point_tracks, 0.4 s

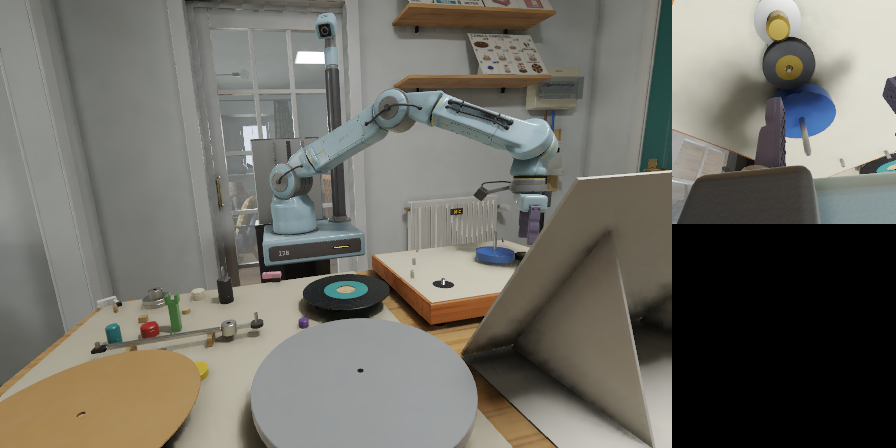R 418 19 687, 1 99 15, -34 14 -93, 72. Base. Camera 287, -5 -98 -19
0: (527.0, 177.0, 0.670)
1: (518.3, 228.1, 0.730)
2: (527.5, 235.0, 0.645)
base: (0.000, 0.000, 0.000)

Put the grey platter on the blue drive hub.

0: (519.3, 177.4, 0.661)
1: (503.7, 231.5, 0.712)
2: (525.5, 234.9, 0.621)
